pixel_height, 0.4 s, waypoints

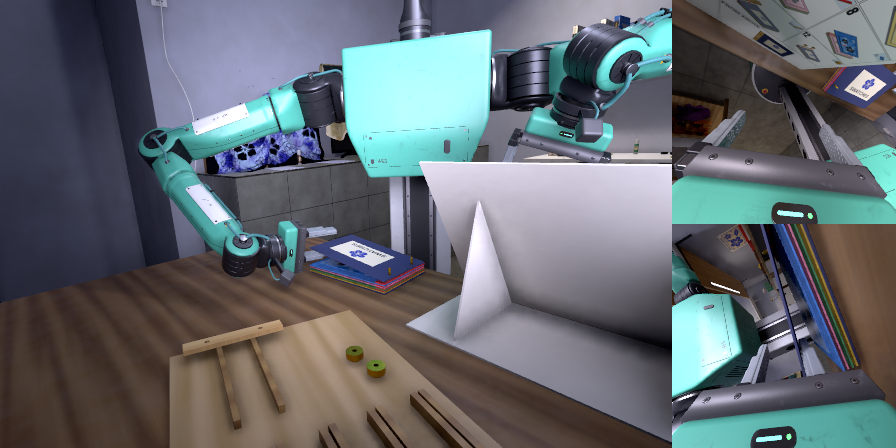R -32 237 832, 86 6 51, -18 97 19, 44. L 337 106 625, -12 89 45, -84 -33 43, 110. Base. Camera 312, -2 23 97, 100 7 0

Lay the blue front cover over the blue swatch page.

R327240076500500500515 L538186206 B500500500
